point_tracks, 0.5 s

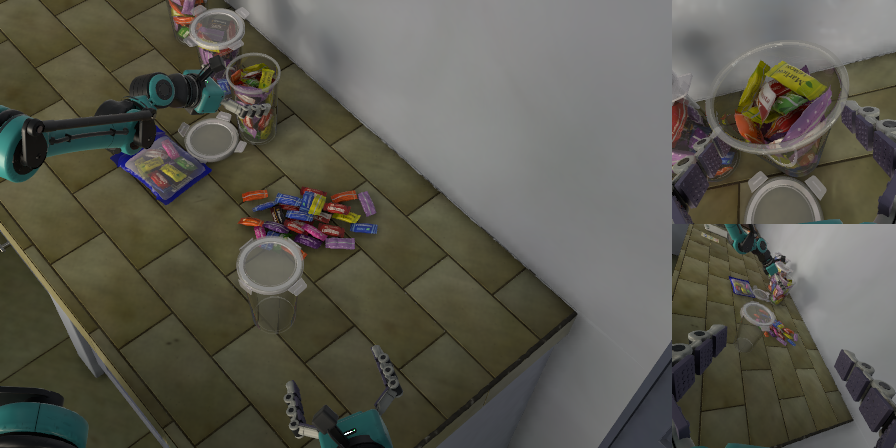R -2 202 1280, -21 -60 78, 92 -39 -6, 116. L -179 -278 1908, 65 -12 75, 62 65 -44, 116. Camera 1549, 2 -57 -82
0: (352.6, 433.3, 1.186)
1: (289.0, 385.6, 1.283)
2: (378.2, 348.2, 1.276)
10: (205.8, 90.3, 1.818)
11: (268.4, 109.4, 1.879)
12: (230.7, 71.1, 1.938)

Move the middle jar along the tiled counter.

0: (352.5, 433.6, 1.186)
1: (288.9, 385.9, 1.283)
2: (378.0, 348.4, 1.275)
10: (212.1, 90.6, 1.830)
11: (274.2, 109.4, 1.891)
12: (236.4, 71.4, 1.950)
